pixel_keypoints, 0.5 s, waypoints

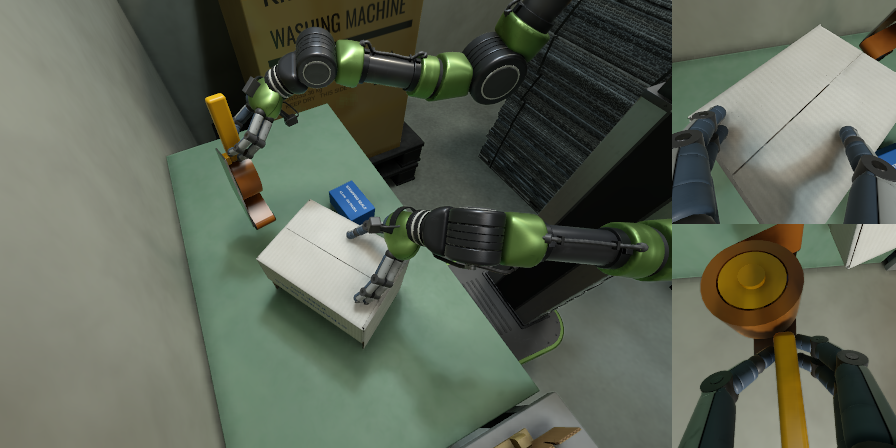R -206 -155 621, -58 80 15, 60 54 -60, 16, tips 0 -15 145, 12 18 147, -12 18 146. L 44 77 596, -63 53 57, -13 -80 59, 125, tips 0 72 146, 12 -71 147, -12 -70 147. Base. Camera 1553, -5 -55 -84

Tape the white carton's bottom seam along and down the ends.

R411302436382387422389393444t500525487i500478491m500478490 L566516513516521506527607521t500492503i500500500m500511503 B500500500
